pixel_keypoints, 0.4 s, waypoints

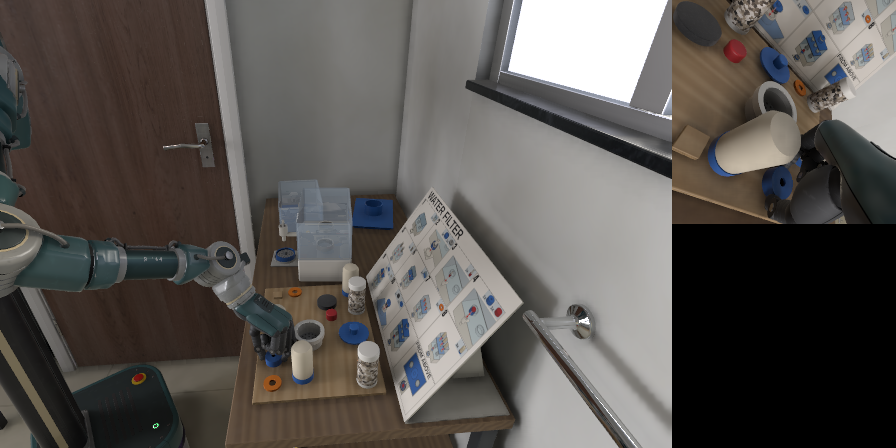R -127 265 765, -3 96 26, 99 5 -9, 15, tips 15 26 124, 16 69 125, 6 43 71, -10 40 63, -21 39 57. Base. Camera 628, 0 -87 -49

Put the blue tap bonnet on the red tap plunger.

R436609496432689495442690497t501513497i501487497m500500496r500500496l500500497 B500500500
